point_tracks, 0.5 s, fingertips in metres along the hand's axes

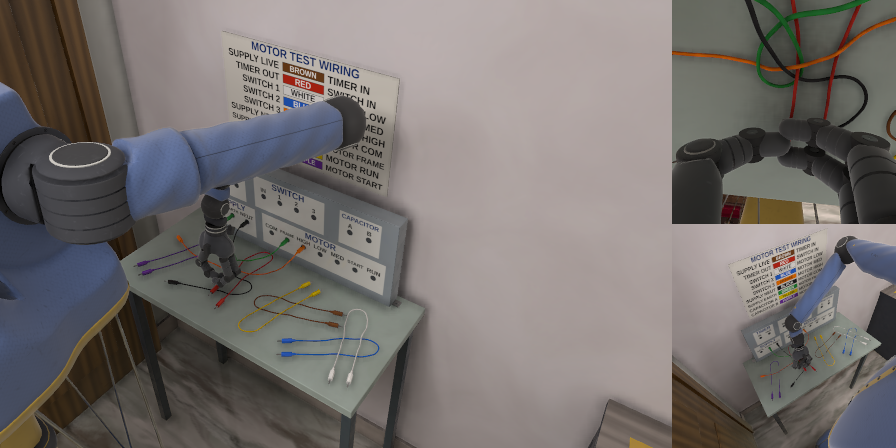R -357 170 1653, -9 84 53, 88 32 -36, 0, tips 0 -5 155, 15 4 157, -15 4 157. Camera 1178, 3 -79 -61
0: (215.5, 246.9, 1.590)
1: (213.8, 278.4, 1.657)
2: (219.1, 280.8, 1.650)
3 thumb: (0.000, -0.005, 0.155)
4 index: (0.015, 0.004, 0.157)
5 middle: (-0.015, 0.004, 0.157)

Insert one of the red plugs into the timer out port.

0: (214.7, 246.8, 1.590)
1: (209.9, 276.9, 1.661)
2: (221.8, 282.2, 1.645)
3 thumb: (0.000, -0.024, 0.159)
4 index: (0.015, 0.023, 0.160)
5 middle: (-0.015, 0.024, 0.160)
